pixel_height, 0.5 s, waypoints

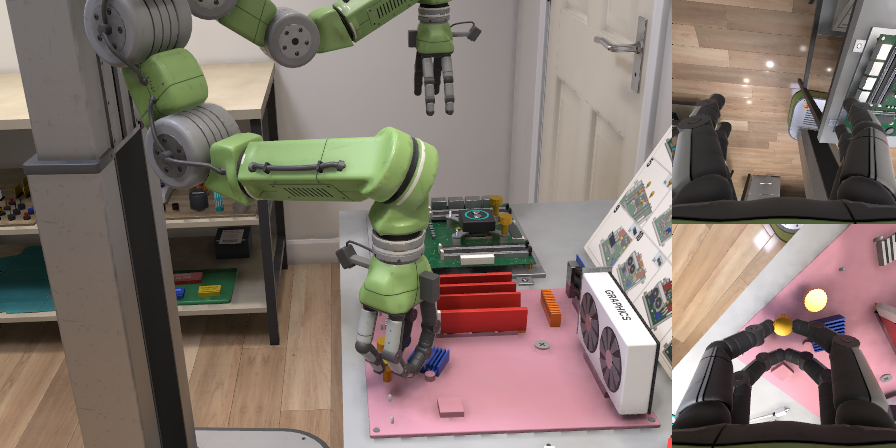R 54 554 821, 0 100 0, 64 0 77, 16, tips 19 -16 146, 18 15 146, -18 6 142, -18 -5 142. L 173 419 1533, 0 100 0, 6 0 -100, 126, tips 18 74 147, 18 -74 147, -18 -74 147, -18 74 147. Base. Camera 588, -2 41 91, 100 4 0

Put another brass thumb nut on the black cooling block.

R400333068499493501485t499512495i501483493m500492497r500508497 L432097169 B500500500
